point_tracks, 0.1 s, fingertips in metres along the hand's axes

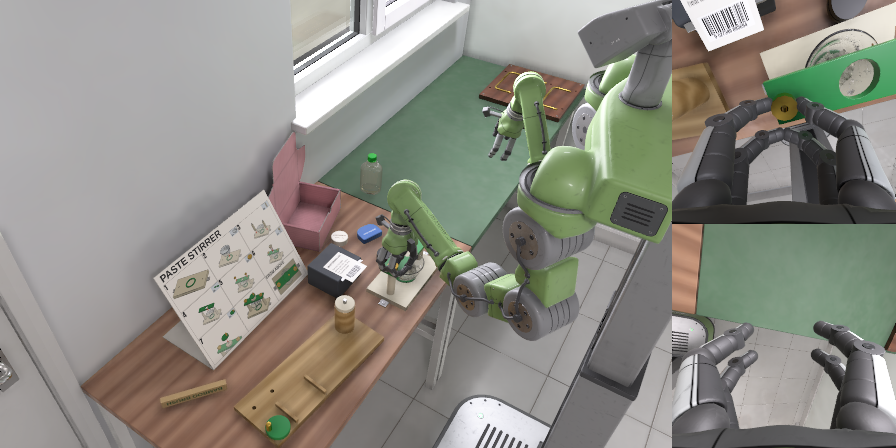R 500 -241 1783, -7 48 87, 28 -83 48, 66, tips 19 -41 147, 18 41 147, -18 41 147, -18 -41 146. L 166 122 1589, -1 75 66, 80 -39 45, 21, tips 21 18 146, 18 -19 146, -18 -5 141, -18 5 141. Base. Camera 1275, 0 -75 -67
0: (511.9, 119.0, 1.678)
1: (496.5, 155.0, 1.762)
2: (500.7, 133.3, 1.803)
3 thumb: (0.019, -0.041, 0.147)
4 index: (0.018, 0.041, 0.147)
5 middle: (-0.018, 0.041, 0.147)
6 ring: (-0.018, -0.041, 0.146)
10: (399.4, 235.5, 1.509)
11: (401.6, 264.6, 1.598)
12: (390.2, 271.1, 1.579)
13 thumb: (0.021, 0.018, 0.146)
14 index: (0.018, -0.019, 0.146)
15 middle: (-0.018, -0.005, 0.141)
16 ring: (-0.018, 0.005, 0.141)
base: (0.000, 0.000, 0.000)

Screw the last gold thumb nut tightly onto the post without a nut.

0: (511.5, 119.1, 1.678)
1: (496.2, 154.9, 1.763)
2: (500.5, 133.3, 1.804)
3 thumb: (0.019, -0.041, 0.146)
5 middle: (-0.018, 0.042, 0.147)
10: (399.0, 236.0, 1.508)
11: (399.3, 266.6, 1.593)
12: (392.2, 270.2, 1.583)
13 thumb: (0.018, -0.014, 0.128)
14 index: (0.019, 0.025, 0.119)
15 middle: (-0.018, 0.024, 0.121)
16 ring: (-0.018, -0.023, 0.122)
